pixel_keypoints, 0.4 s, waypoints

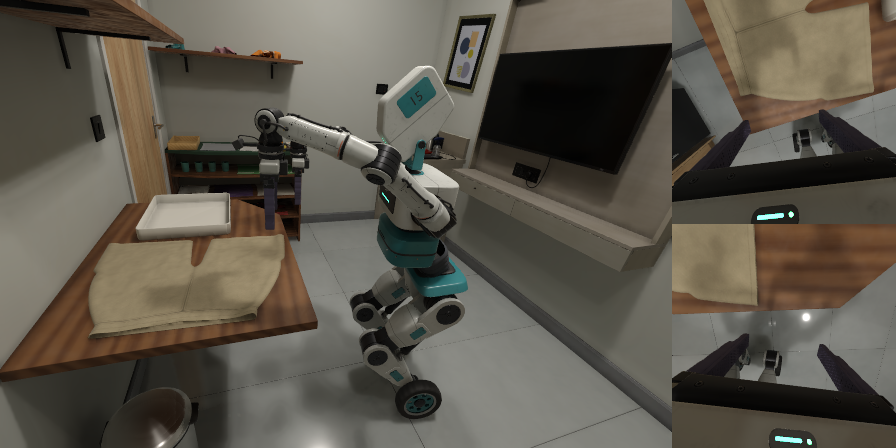R -163 -120 1315, -7 90 42, -12 -43 90, 128. L -185 -27 892, -7 90 42, -12 -43 90, 128. Base. Camera 611, 7 -90 -42

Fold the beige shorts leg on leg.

R461415501461466500461448500 L435424502437470501433501501 B500500588
